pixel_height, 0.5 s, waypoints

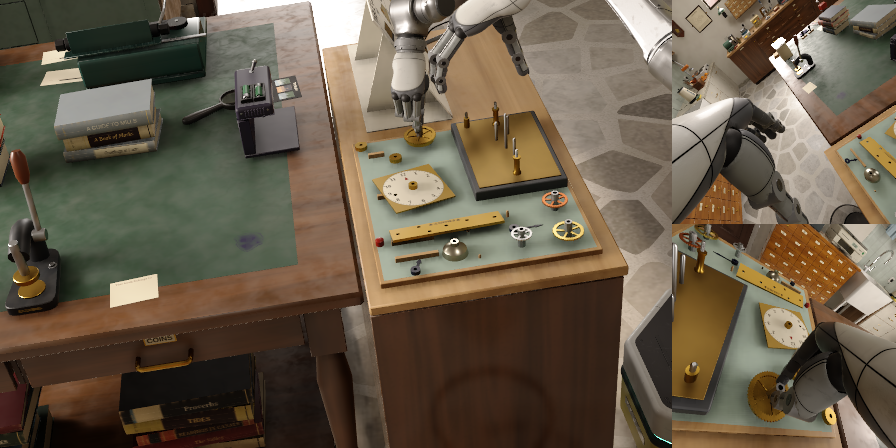R 31 1108 1779, 0 100 0, -25 0 -97, 1, tips 16 37 134, 17 61 135, 7 48 68, -11 47 60. L 122 738 1310, 0 100 0, 100 0 8, 104, tips 9 10 133, 25 -112 135, 6 -113 135, -11 -113 131. Base. Camera 1172, -8 60 79, 99 13 0

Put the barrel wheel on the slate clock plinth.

R418044250500459500499t500508498i501493498m500499500r500499500 L480070435500500500500
